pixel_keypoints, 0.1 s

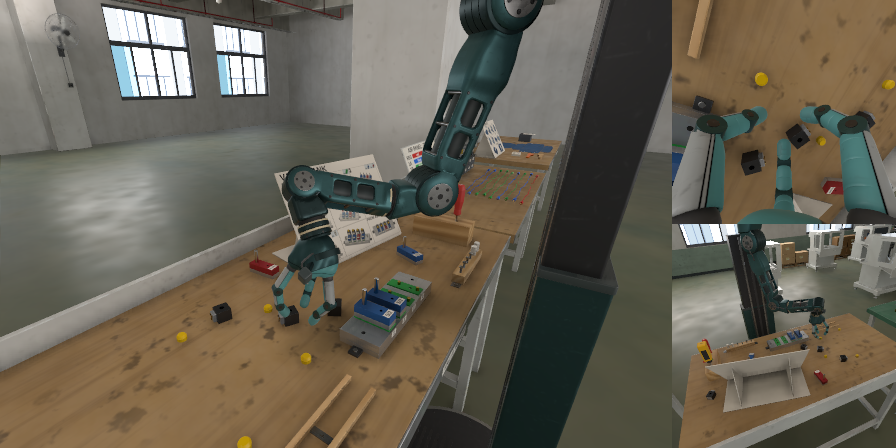R -68 168 670, -25 92 31, -77 -38 51, 45, tips 0 -32 153, 27 15 152, -26 15 152. Base. Camera 493, 1 -93 -38

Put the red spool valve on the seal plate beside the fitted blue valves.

R480545496477637499455614494t500500500i500500500m500500500 B508500500
